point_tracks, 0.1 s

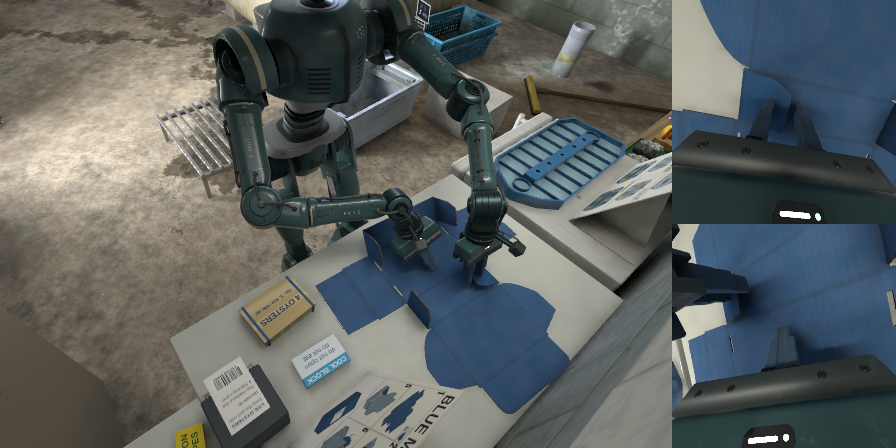R 242 106 948, 51 73 46, -80 60 -6, 0. L 338 124 917, 10 78 61, -85 39 -36, 30. Base. Camera 802, 4 -64 -77
0: (410.8, 230.6, 0.893)
1: (433.3, 262.1, 0.949)
2: (427.2, 266.8, 0.948)
10: (478.9, 236.2, 0.843)
11: (465.0, 277.9, 0.908)
12: (479.6, 269.0, 0.925)
base: (0.000, 0.000, 0.000)

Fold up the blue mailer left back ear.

0: (410.7, 232.1, 0.896)
1: (432.8, 263.3, 0.953)
2: (426.6, 268.1, 0.952)
10: (475.9, 241.0, 0.853)
11: (462.2, 281.9, 0.918)
12: (476.7, 273.0, 0.935)
